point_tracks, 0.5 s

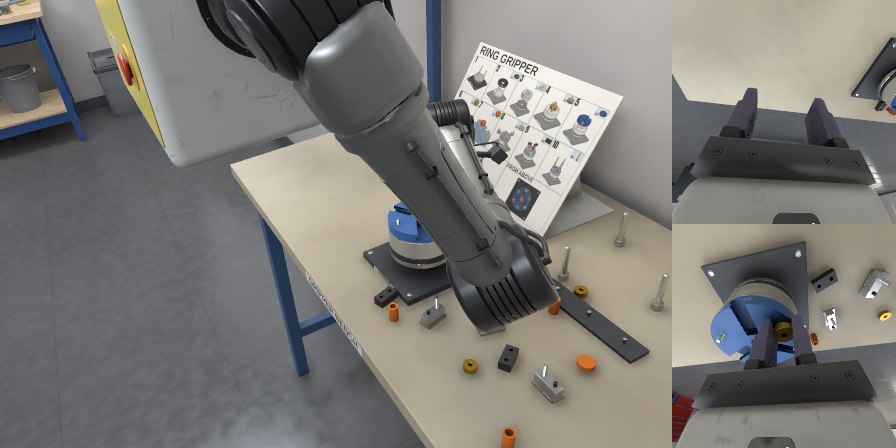R 191 -18 965, 11 81 57, 44 48 -76, 22. L 16 -272 1195, 12 81 58, 41 49 -77, 60. Base. Camera 698, -11 -81 -58
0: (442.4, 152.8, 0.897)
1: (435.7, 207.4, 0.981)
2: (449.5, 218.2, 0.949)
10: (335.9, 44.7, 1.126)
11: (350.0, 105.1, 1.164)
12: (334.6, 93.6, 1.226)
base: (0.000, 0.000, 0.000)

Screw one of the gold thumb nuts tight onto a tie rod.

0: (443.0, 152.9, 0.898)
1: (444.6, 203.9, 0.989)
2: (441.9, 222.0, 0.945)
10: (336.2, 44.5, 1.126)
11: (350.3, 104.9, 1.164)
12: (334.9, 93.4, 1.226)
